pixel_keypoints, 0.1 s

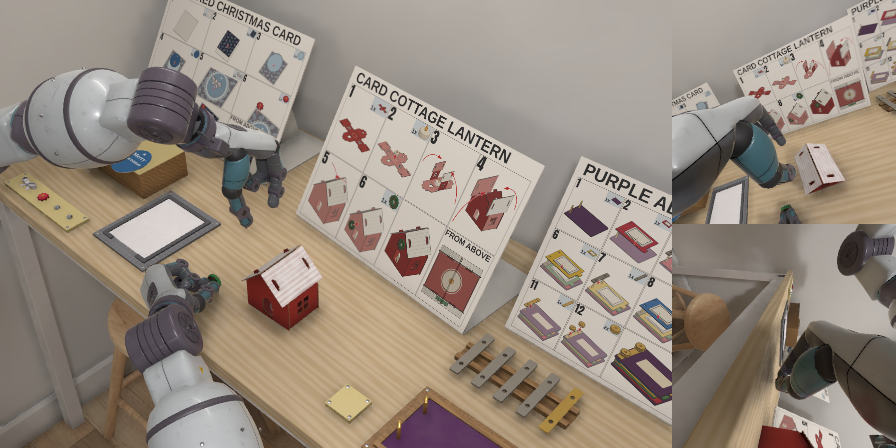R -220 102 1428, 52 -9 85, -75 -52 41, 0, tips 21 47 154, 25 66 156, 9 54 88. L -120 -28 1328, 11 82 56, -62 49 -60, 23, tips 21 -28 153, 22 -88 155, 9 -54 93. Base. Camera 1006, 0 -78 -63

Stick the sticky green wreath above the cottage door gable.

R319606497374595497366585497t501503499i501496499m500500500 L411375501417483502432467499t500493500i500505500m500500500 B500500500
